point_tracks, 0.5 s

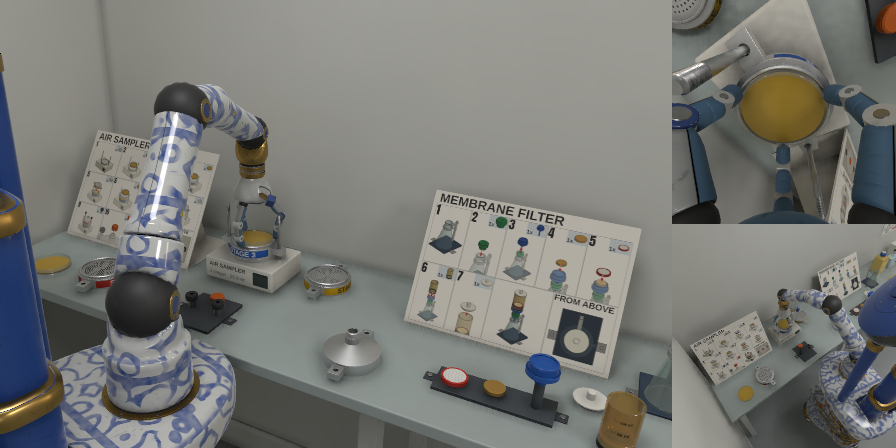R -200 23 1487, -4 92 40, -100 -1 -8, 89, tips 0 -54 146, 45 25 147, -45 25 147. Base. Camera 724, 4 -92 -39
0: (251.6, 185.8, 1.440)
1: (275.0, 232.5, 1.491)
2: (229.8, 232.3, 1.483)
3: (0.000, -0.054, 0.146)
4: (0.045, 0.025, 0.147)
5: (-0.045, 0.025, 0.147)
base: (0.000, 0.000, 0.000)

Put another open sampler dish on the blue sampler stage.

0: (251.8, 186.1, 1.440)
1: (277.5, 232.8, 1.493)
2: (227.5, 232.5, 1.483)
3: (0.000, -0.060, 0.146)
4: (0.052, 0.029, 0.147)
5: (-0.052, 0.029, 0.147)
